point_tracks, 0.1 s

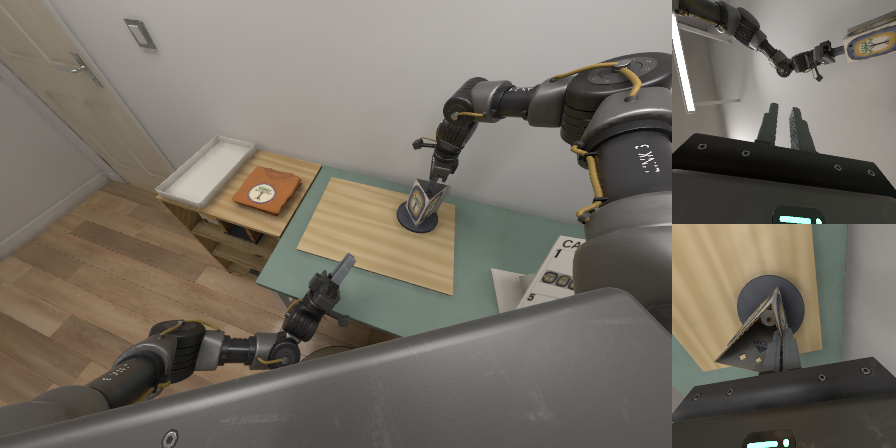R 318 -128 758, 0 58 81, 32 -77 55, 1. L 33 90 559, 60 -80 -10, -7 -18 98, 18. Base. Camera 687, 0 -58 -81
0: (443.0, 155.9, 0.660)
1: (428.7, 187.2, 0.752)
2: (429.3, 183.0, 0.764)
10: (320.1, 295.7, 0.572)
11: (347.5, 256.7, 0.578)
12: (349.4, 261.8, 0.541)
base: (0.000, 0.000, 0.000)

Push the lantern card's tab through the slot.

0: (443.1, 156.1, 0.660)
1: (428.5, 189.6, 0.746)
2: (429.6, 181.2, 0.769)
